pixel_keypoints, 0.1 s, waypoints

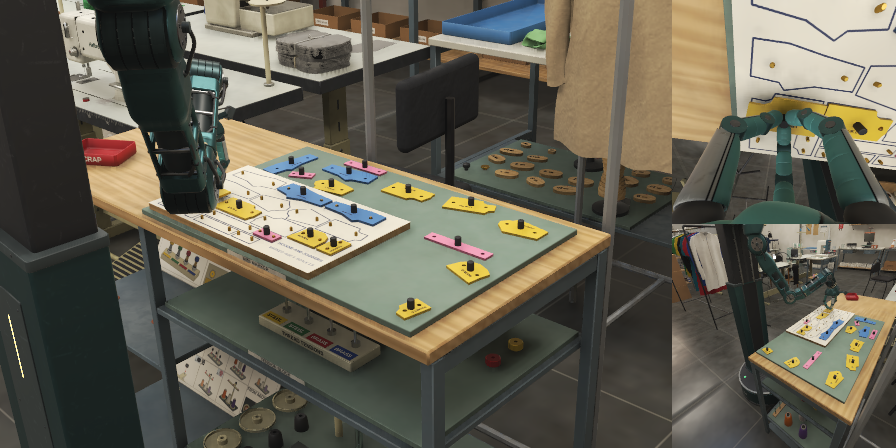R -264 -85 1803, 4 91 42, 41 37 -83, 6, tips 0 -11 152, 9 5 152, -11 6 152. Base. Camera 725, -5 -91 -42

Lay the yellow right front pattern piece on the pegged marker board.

R363355501368436500371442502t500510494i486492491m515491491 B500500501
